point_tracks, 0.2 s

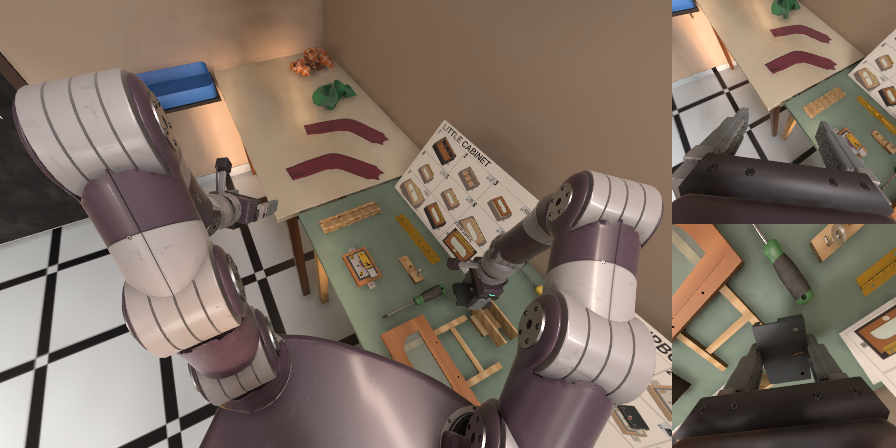R 368 191 806, 1 59 81, 6 -81 59, 60. L -201 -57 723, 17 -20 96, 96 25 -12, 94. Base. Camera 861, 0 -59 -81
0: (488.0, 272.8, 0.709)
1: (472.9, 306.9, 0.783)
2: (467.0, 279.4, 0.830)
10: (227.3, 207.2, 0.608)
11: (274.7, 205.4, 0.717)
12: (231.5, 194.2, 0.730)
base: (0.000, 0.000, 0.000)

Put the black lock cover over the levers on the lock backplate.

0: (464.7, 266.3, 0.718)
1: (456.3, 298.2, 0.796)
2: (443.1, 275.8, 0.835)
10: (227.3, 207.2, 0.608)
11: (274.6, 205.4, 0.717)
12: (231.5, 194.2, 0.730)
